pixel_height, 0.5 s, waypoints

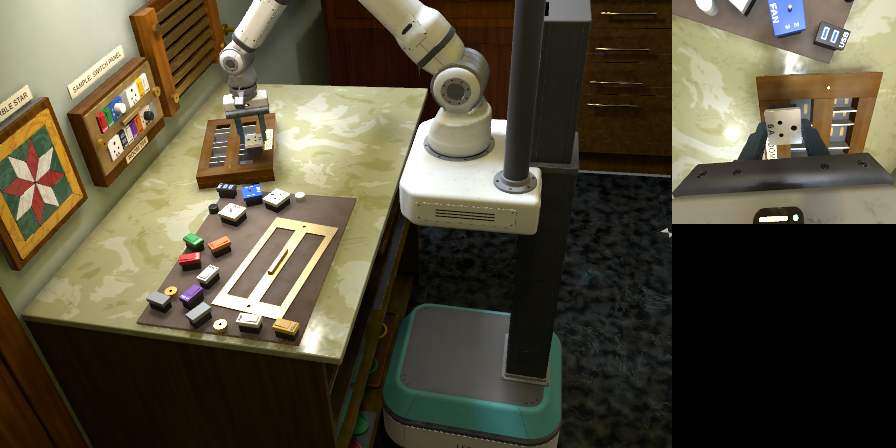R -298 834 1507, 1 100 0, -99 1 -11, 46. Base. Camera 940, -6 60 80, 100 9 0

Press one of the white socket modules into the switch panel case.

R221120104501500501491 B501500500
